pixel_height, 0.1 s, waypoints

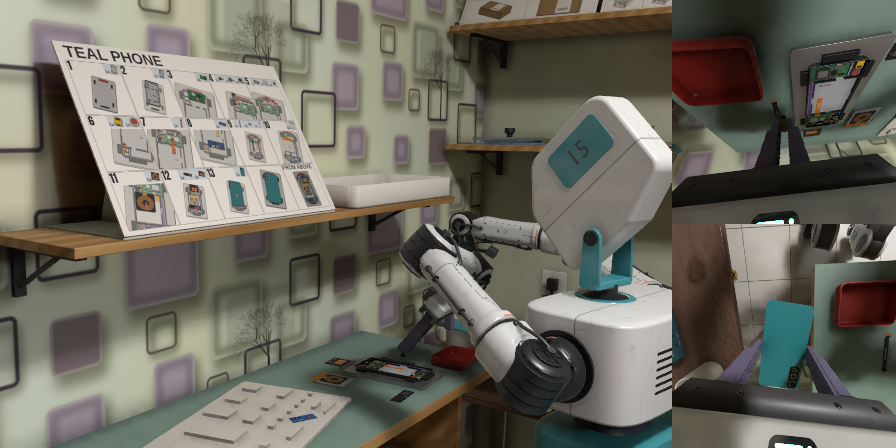R 329 486 1818, 0 100 -1, -74 0 -67, 78. L 171 495 1634, -54 78 33, -52 0 -86, 12. Base. Camera 541, 0 13 99, 100 -1 0

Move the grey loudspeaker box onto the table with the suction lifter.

R459321056500500500491 L415343068491499487488 B500500500
